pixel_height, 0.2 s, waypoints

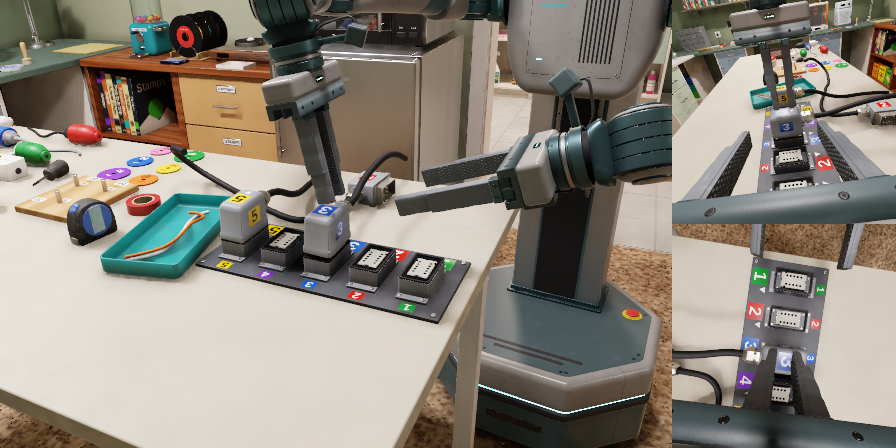R -20 311 745, 19 98 -10, -44 0 -90, 20. L 96 290 686, -85 34 41, 44 1 90, 90. Camera 436, -2 44 90, 100 4 0

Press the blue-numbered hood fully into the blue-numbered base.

R330197115500500500500 L420189147500500500500
